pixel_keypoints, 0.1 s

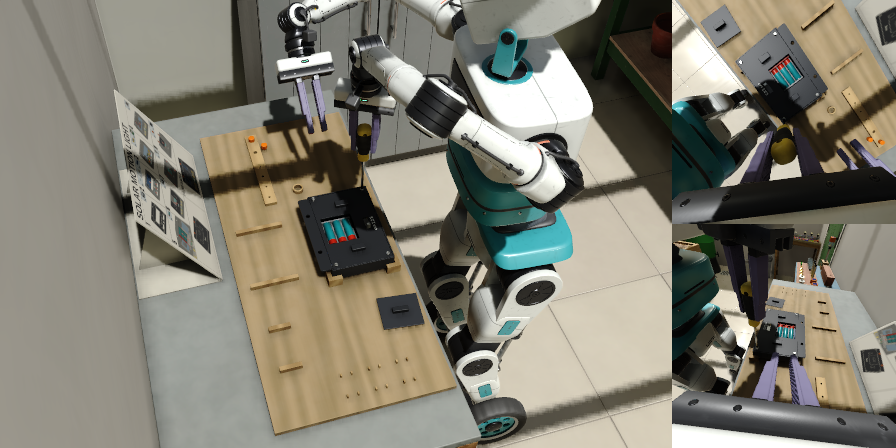R -44 -225 1845, 21 98 2, -96 21 -18, 20. L 63 -178 1781, 0 64 77, -98 -17 14, 33. Base. Camera 2312, 0 -65 -76

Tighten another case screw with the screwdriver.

R470280500 L529322502523380502530385502 B500500500
